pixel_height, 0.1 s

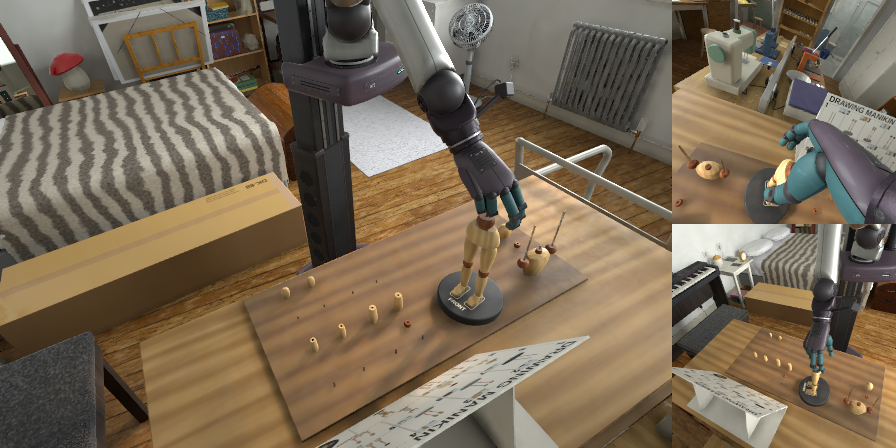R 265 464 566, 28 95 11, 33 1 -94, 64, tips 15 5 126, 23 84 126, 6 86 126, -10 40 66, -21 39 60. Base. Camera 721, -5 64 76, 100 8 0

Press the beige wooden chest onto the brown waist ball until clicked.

R520208235494495516495t500504499i500498500m500496500r500500500l500500500 B500500500
